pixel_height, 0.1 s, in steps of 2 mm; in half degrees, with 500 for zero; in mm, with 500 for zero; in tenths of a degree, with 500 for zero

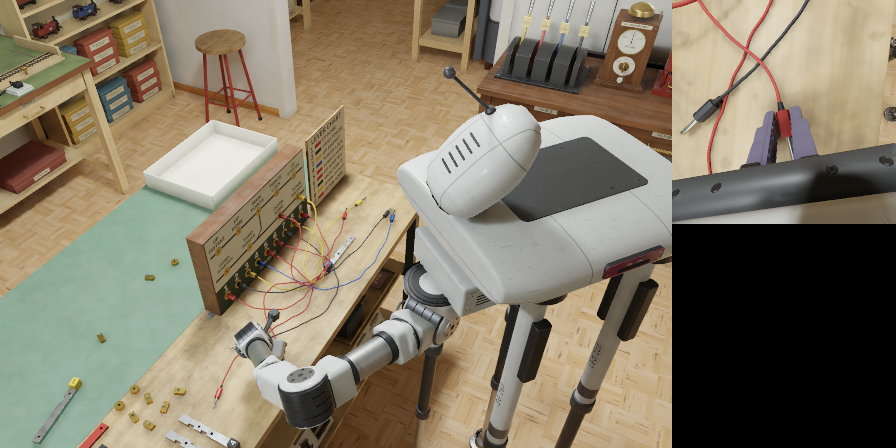R -220 1314 969, 9 89 45, 98 0 -19, 16. Base. Camera 2157, -2 66 75, 100 3 0

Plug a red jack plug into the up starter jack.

R271352422500500500513 B500500500
